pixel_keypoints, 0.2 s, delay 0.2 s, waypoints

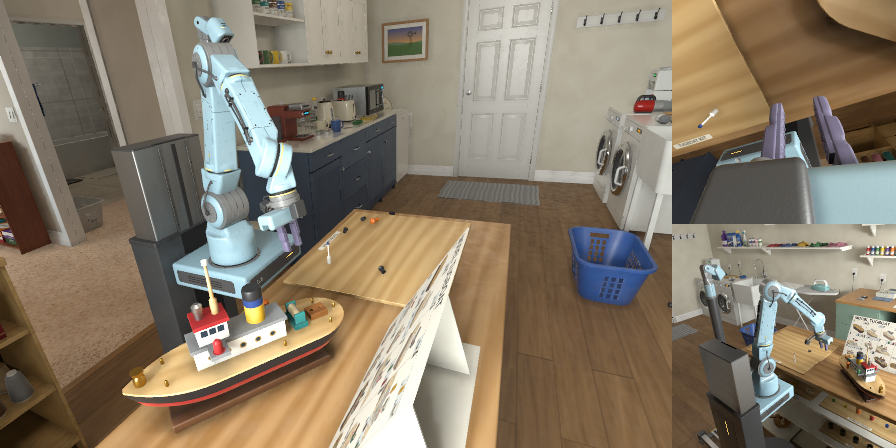R -94 40 878, 23 94 25, -56 34 -76, 28. Base. Camera 1390, -6 -92 -39

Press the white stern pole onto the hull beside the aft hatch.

R475440587484501598474511601 B500500500
